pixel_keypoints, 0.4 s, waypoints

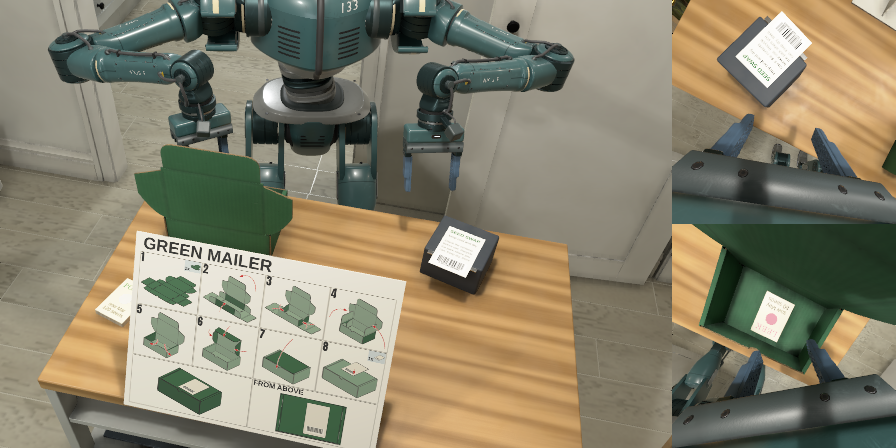R -259 -116 1355, 1 79 61, -88 30 -37, 62. L 189 -80 1353, -1 91 42, -100 3 -8, 81. Base. Camera 1895, 5 -71 -70

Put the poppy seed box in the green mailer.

R363334500390405500352421500 L596353499568440500617438500 B500489553
